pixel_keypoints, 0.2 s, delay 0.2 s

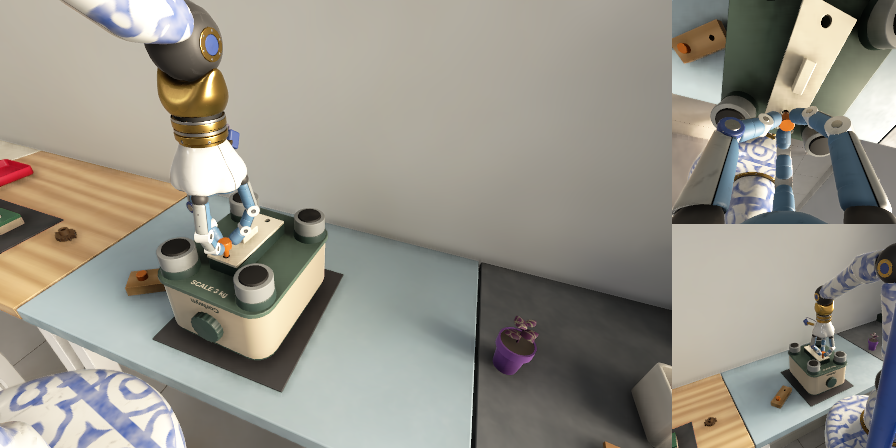R -163 21 489, -4 82 57, 83 34 -44, 13, tips 0 -12 145, 15 7 146, -14 7 146. Base. Camera 495, 5 -82 -57

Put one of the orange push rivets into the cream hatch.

R373420518383528510392535522t500504498i489498496m509497495
